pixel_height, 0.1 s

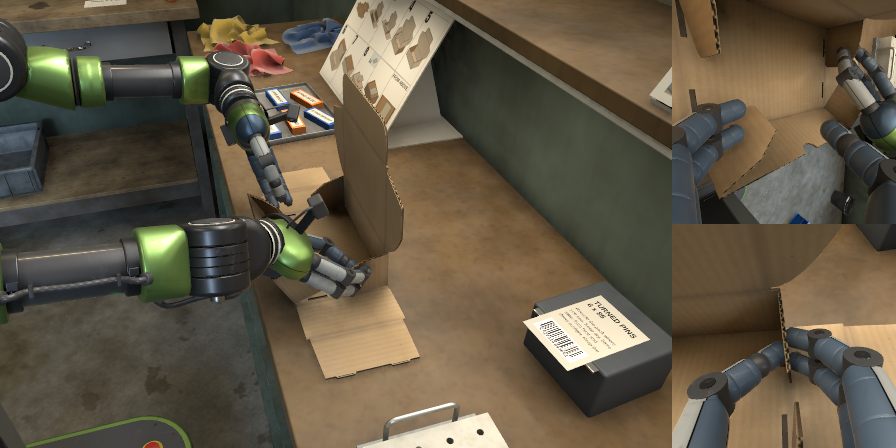R 24 512 579, 79 57 23, 29 -1 -96, 0, tips 0 -5 144, 12 8 145, -12 9 147. L -89 479 718, 40 71 -58, 10 -66 -74, 61, tips 0 39 145, 12 -38 147, -12 -40 147. Base. Camera 554, 0 60 80, 100 0 0

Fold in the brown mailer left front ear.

R353277030500500502501t500527483i500478488m500476488 L276201071499500500499t500500500i500500500m500503500
